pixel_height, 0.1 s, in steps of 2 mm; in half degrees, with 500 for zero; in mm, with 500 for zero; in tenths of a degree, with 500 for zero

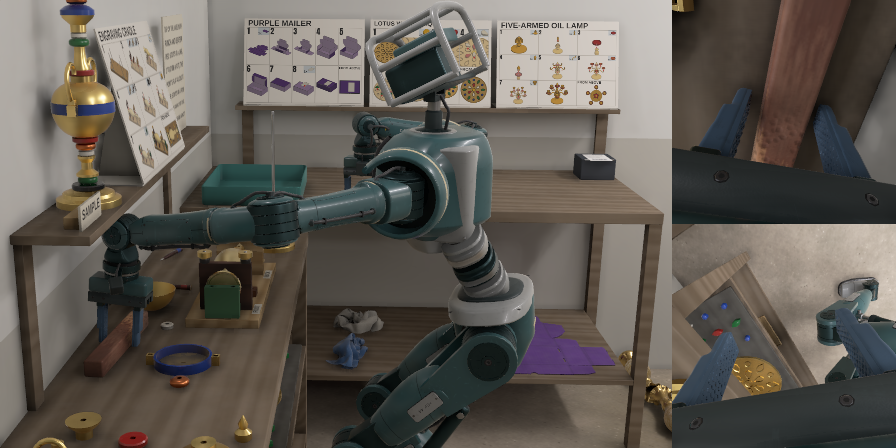R 84 561 2389, 1 100 1, 96 -1 -28, 84. L -408 647 1602, -8 100 -1, -99 -8 11, 54. Base. Camera 1420, 0 25 97, 100 -1 0

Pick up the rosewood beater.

R364199430 L118339384500500492500 B500500500
